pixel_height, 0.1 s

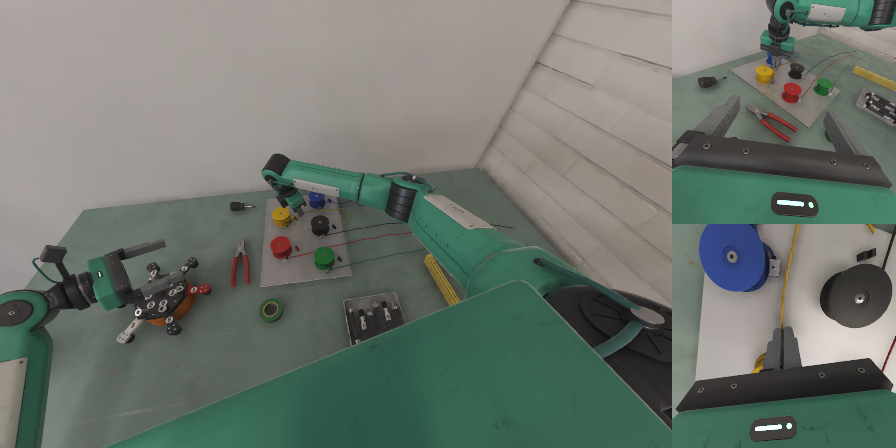R -130 601 556, 17 98 12, 57 0 -82, 2. L -388 453 268, 69 30 66, 70 -1 -72, 110. Base. Head -20 50. Camera 641, 0 77 64, 100 0 0

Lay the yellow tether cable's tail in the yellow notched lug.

R299211031505490494499 L167259189 E501500
